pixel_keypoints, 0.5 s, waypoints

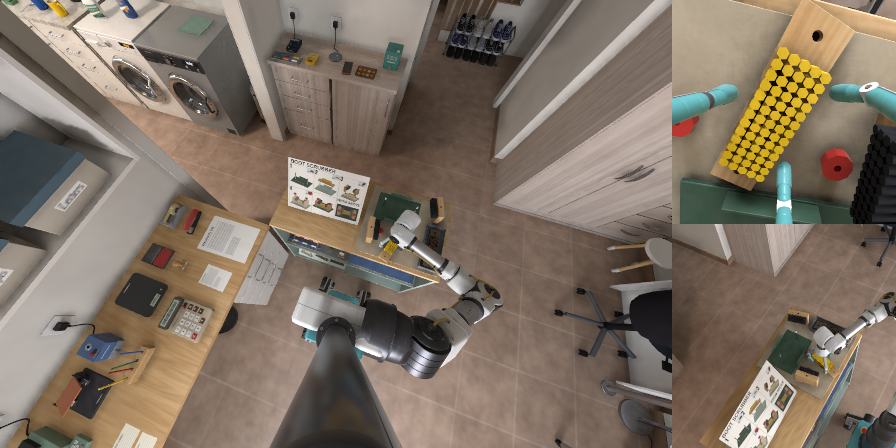R 295 94 1181, 0 36 93, -80 -56 22, 96, tips 0 -54 199, 47 27 200, -47 27 199. Base. Camera 1185, 0 -36 -93

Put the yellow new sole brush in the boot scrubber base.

R560515500560531504549520496t500519500i476486500m523487500 B500500500
